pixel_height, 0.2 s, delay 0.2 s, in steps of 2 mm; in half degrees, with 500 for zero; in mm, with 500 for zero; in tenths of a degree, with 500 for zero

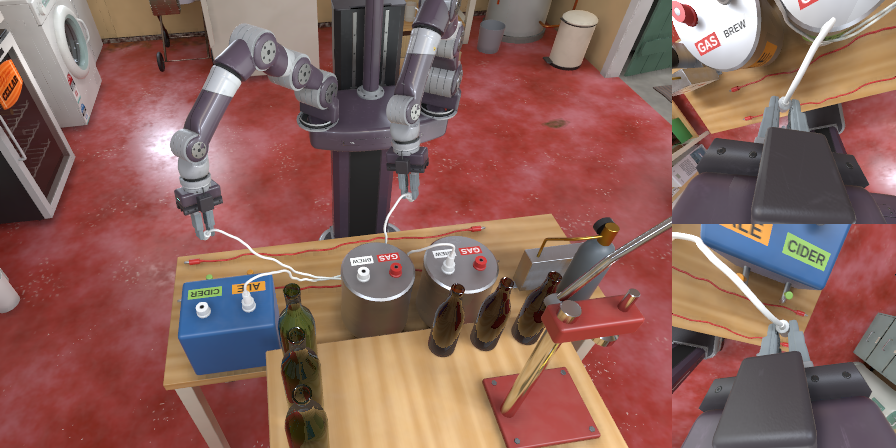R -330 844 781, -1 97 -25, -78 -16 -60, 16. L 181 831 900, 14 96 -23, -90 22 37, 17. Base. Camera 1860, -1 72 69, 100 1 0

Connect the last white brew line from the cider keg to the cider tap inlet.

R196241518479517482484 L372192527470485515484 B500500500
